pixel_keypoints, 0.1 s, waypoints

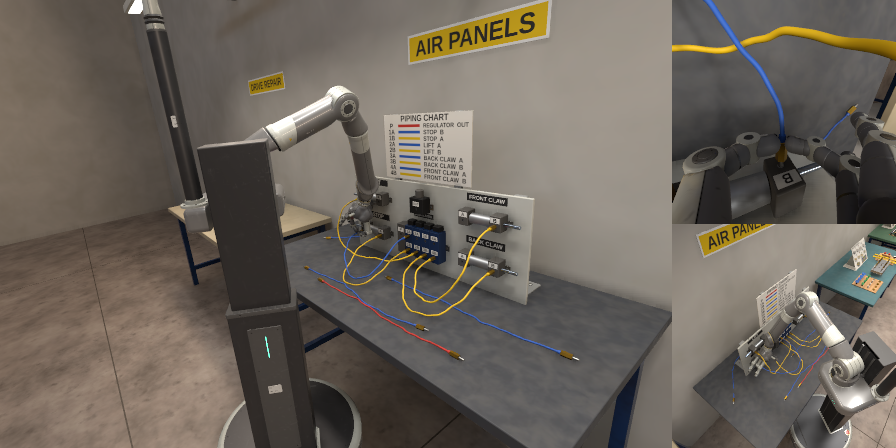R 102 40 1732, -11 76 64, -61 -56 56, 5, tips 0 -17 159, 30 96 176, 0 11 161, -30 94 176. Base. Camera 701, -10 -95 -31

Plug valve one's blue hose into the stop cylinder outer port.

R525481501522511503521509498t500518488i500500500m500472479r500501499 B501500500
